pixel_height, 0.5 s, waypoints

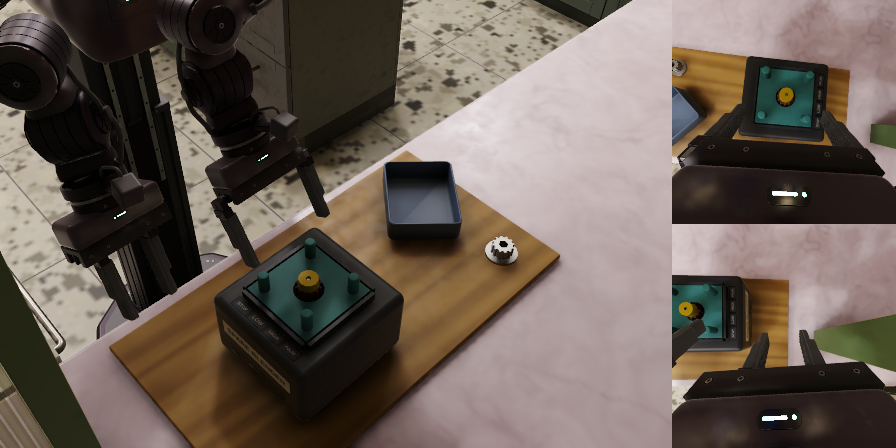R -206 662 490, 29 88 -38, -67 -10 -74, 43. L -56 685 608, 37 85 -37, -71 0 -71, 110. Base. Camera 904, 1 74 67, 100 -1 0

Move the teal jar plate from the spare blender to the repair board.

R146296241500500500500 L288261162500501500500 B500500500
